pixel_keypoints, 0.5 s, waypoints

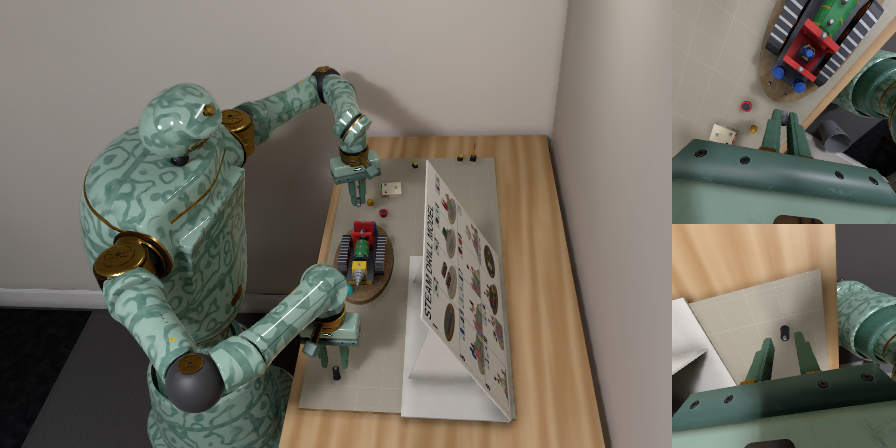R -3 273 1372, 9 77 64, -99 -1 16, 29. L 54 -62 1688, 9 76 64, -97 22 -12, 10. Base. Camera 1152, -10 -76 -64

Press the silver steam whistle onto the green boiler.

R492641500511703500485701500 L519436439519499444528498440 B500500500
